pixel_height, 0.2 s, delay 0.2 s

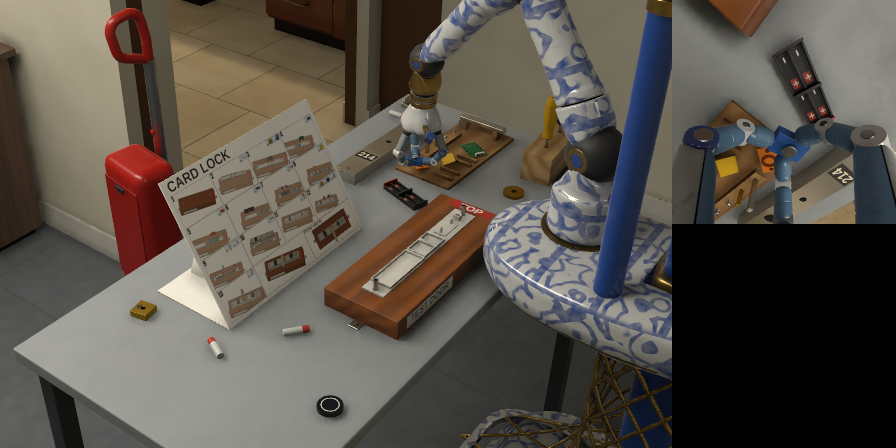R 187 1084 1838, -3 100 1, -92 -3 40, 25, tips 0 -19 132, 19 10 132, -18 9 133. Base. Camera 1151, 0 56 83, 100 0 0

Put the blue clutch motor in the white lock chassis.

R429166070500449500485t500501499i490498495m510498494
